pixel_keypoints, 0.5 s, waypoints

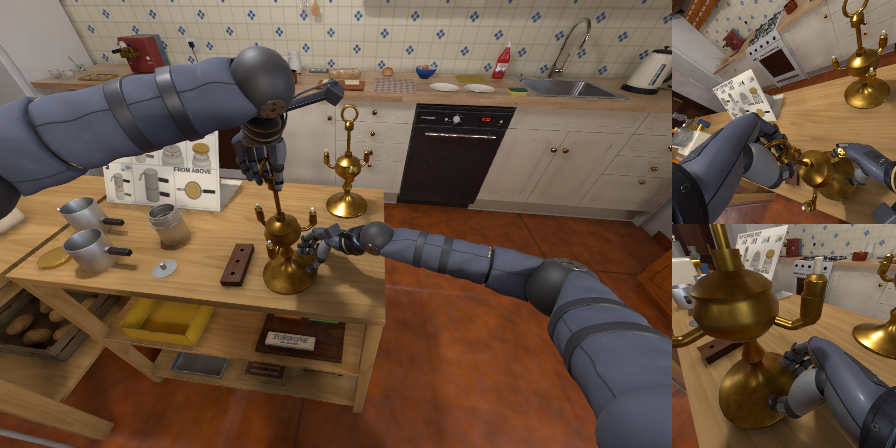R -80 93 685, -60 70 39, -38 -68 63, 48, tips 15 16 124, 21 78 125, 4 79 125, -13 79 122, -28 81 109. L -119 -85 506, 0 74 67, 46 60 -66, 17, tips 15 -30 124, 21 -62 125, 4 -62 125, -12 -59 121, -28 -61 109. Base. Camera 561, 0 -74 -67

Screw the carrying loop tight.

R495509512472569515465543508t496503499m500500500r499497501l500500500 L426340508439436517437429496t505459479i499524490m500513495r500503500l500502500 B500500500
